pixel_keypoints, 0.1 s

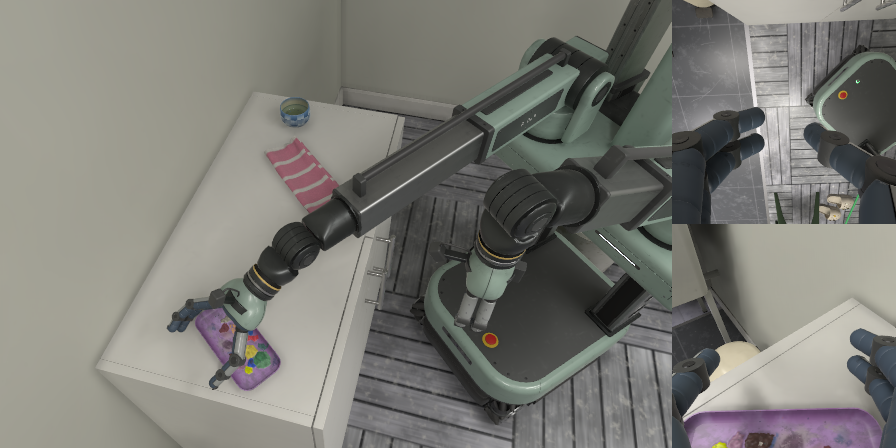R -231 211 805, -68 72 12, -63 -67 39, 102, tips 0 -60 146, 12 59 146, -12 59 147. L 207 123 740, 1 60 80, 34 -75 56, 30, tips 0 24 146, 12 -23 147, -12 -23 146. Camera 835, -1 -60 -80

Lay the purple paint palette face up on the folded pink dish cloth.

R409617511383737508343650510t500500499i500500500m500500500 L653555500636596502630641498t500500500i500500500m500500500
